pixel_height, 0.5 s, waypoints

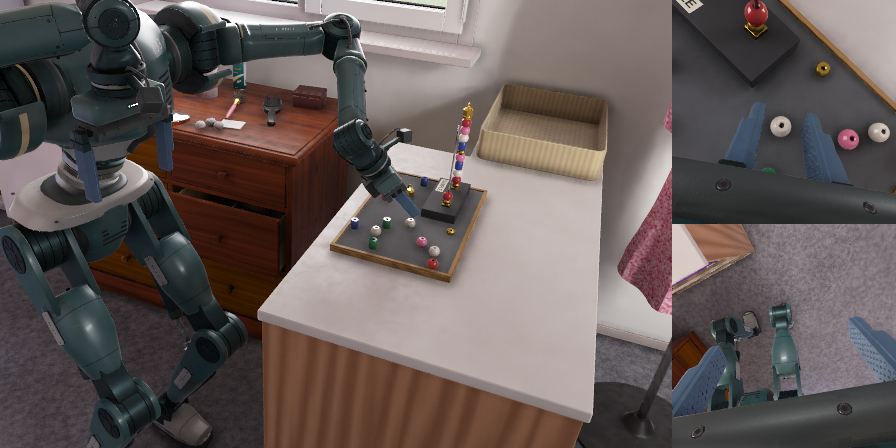R -259 384 734, 0 100 0, -57 0 -82, 110. L 188 623 1111, 64 76 13, 20 0 -98, 33. Base. Camera 685, 3 52 85, 100 -5 0

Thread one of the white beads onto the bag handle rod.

R130175302 L409219028500500500500 B500500500
